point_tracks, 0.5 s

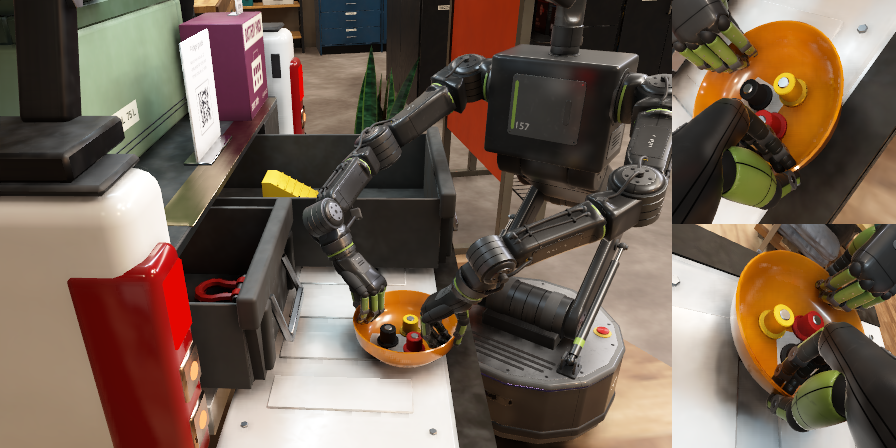R 61 184 1199, -5 89 46, 84 28 -46, 2, tips 15 36 124, 22 52 125, 4 54 124, -12 55 121, -28 56 109. L 219 221 1106, 22 88 42, 86 3 -52, 1, tips 15 -35 124, 17 -49 123, 4 -53 124, -13 -57 122, -27 -57 109. Camera 721, -3 -89 -45
0: (368.8, 262.0, 1.144)
1: (359.8, 309.3, 1.204)
2: (369.2, 313.1, 1.194)
3: (0.015, 0.036, 0.124)
4: (0.022, 0.052, 0.125)
5: (0.004, 0.054, 0.124)
6: (-0.012, 0.055, 0.121)
7: (-0.028, 0.056, 0.109)
10: (439.9, 285.8, 1.055)
11: (454.2, 338.6, 1.100)
12: (443.9, 337.1, 1.111)
13: (0.015, -0.035, 0.124)
14: (0.017, -0.049, 0.123)
15: (0.004, -0.053, 0.124)
16: (-0.013, -0.057, 0.122)
17: (-0.027, -0.057, 0.109)

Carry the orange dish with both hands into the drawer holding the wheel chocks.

0: (370.9, 241.5, 1.126)
1: (362.0, 290.7, 1.186)
2: (370.4, 294.1, 1.177)
3: (0.019, 0.071, 0.106)
4: (0.020, 0.035, 0.116)
5: (0.005, 0.046, 0.120)
6: (-0.012, 0.049, 0.120)
7: (-0.027, 0.055, 0.108)
10: (440.5, 265.2, 1.035)
11: (455.6, 319.7, 1.080)
12: (445.5, 318.5, 1.090)
13: (0.019, -0.071, 0.106)
14: (0.020, -0.036, 0.116)
15: (0.005, -0.045, 0.120)
16: (-0.012, -0.050, 0.119)
17: (-0.029, -0.054, 0.108)
